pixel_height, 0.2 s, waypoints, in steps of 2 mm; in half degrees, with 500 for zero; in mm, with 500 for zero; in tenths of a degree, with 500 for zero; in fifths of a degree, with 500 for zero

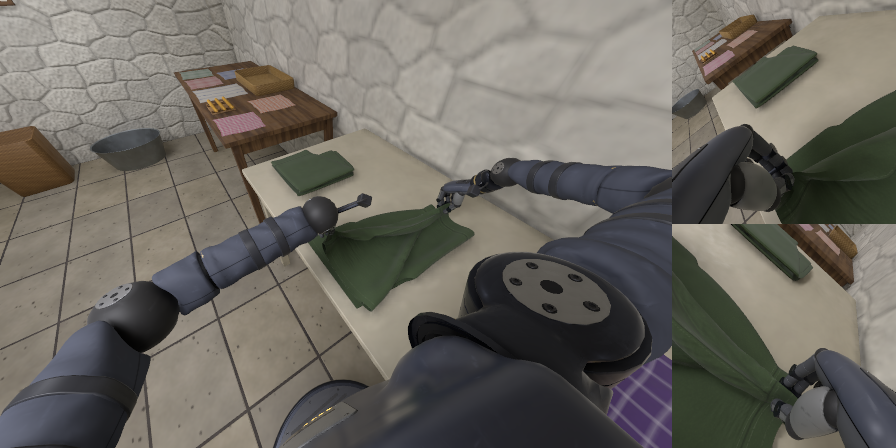R 377 541 551, 3 100 -5, -56 6 83, 0, tips 19 44 122, 21 60 126, 4 55 125, -13 51 122, -28 53 110. L -15 503 421, 18 98 6, 31 0 -95, 0, tips 16 -48 121, 17 -59 126, 4 -52 124, -13 -49 122, -27 -51 109. Base. Head -35 48. Camera 1402, 0 74 67, 100 0 0

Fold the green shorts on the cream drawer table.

R442209427498498498500t501526486i499478491m501490495r500500500l500500500 L327233441501502499500t503476487i503523491m500507496r500500500l500500500 B500500500 E500500
